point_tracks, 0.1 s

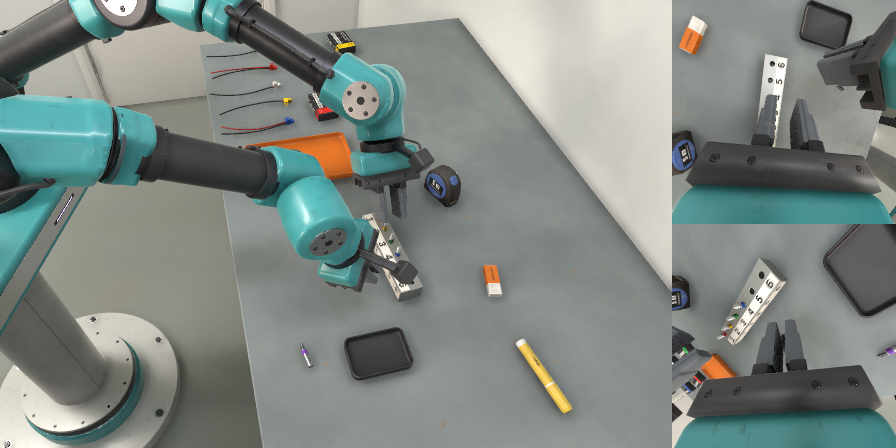R 47 75 803, 38 43 82, -31 90 -32, 8. L 88 -21 826, 14 94 30, -95 22 -24, 20. Camera 759, 4 -63 -77
0: (336.2, 240.3, 0.704)
1: (367.4, 262.5, 0.807)
2: (362.4, 278.7, 0.798)
10: (380.4, 136.8, 0.791)
11: (377.7, 212.9, 0.822)
12: (400.3, 207.7, 0.831)

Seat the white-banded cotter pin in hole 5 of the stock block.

0: (334.6, 226.8, 0.694)
1: (364.6, 249.9, 0.799)
2: (356.6, 259.8, 0.797)
10: (369.6, 115.3, 0.797)
11: (363.3, 192.8, 0.808)
12: (387.8, 190.5, 0.812)
